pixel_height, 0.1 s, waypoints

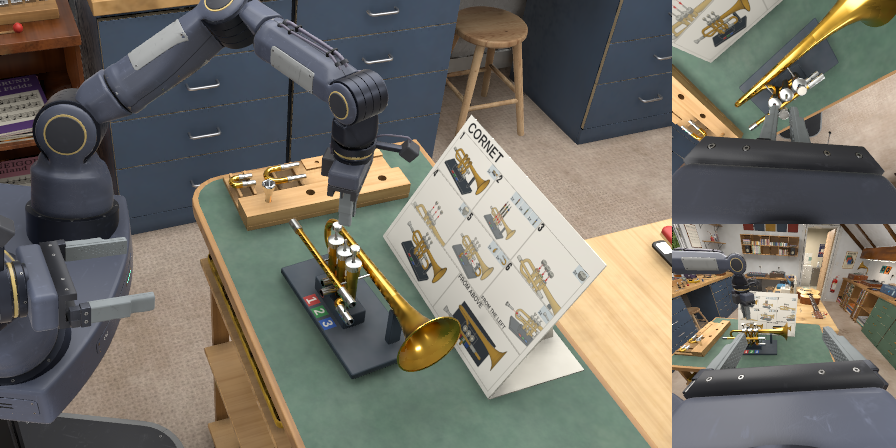R -196 732 735, 90 15 42, 44 -13 -89, 110. L 82 902 1067, 1 100 0, -27 0 -96, 16. Base. Camera 1130, 5 65 75, 100 -7 0

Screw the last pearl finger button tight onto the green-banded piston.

R128272398500500500500 L347225207501497501493
